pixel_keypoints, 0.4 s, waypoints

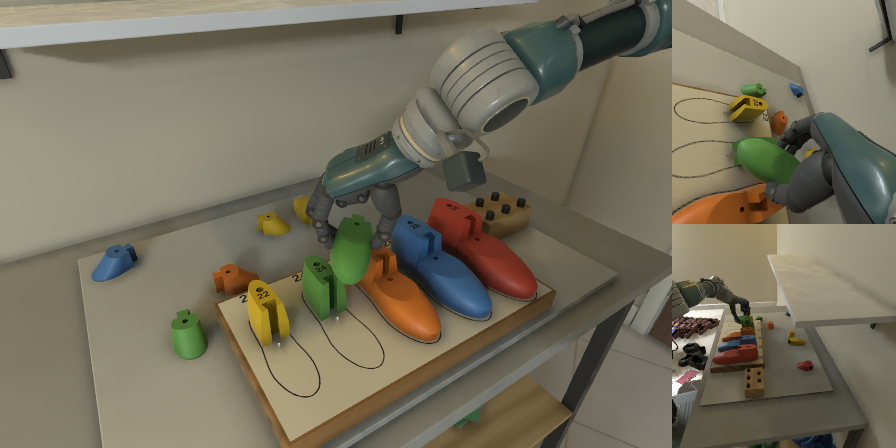R 21 16 497, -2 73 68, -99 -11 8, 39, tips 15 19 124, 24 73 125, 5 73 125, -10 43 56, -22 42 51. Base. Camera 1226, -1 -84 -54

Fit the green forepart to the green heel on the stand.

R533421422531550445495560401t502530491i498483496m500485495r500499500l501500500 B500500500
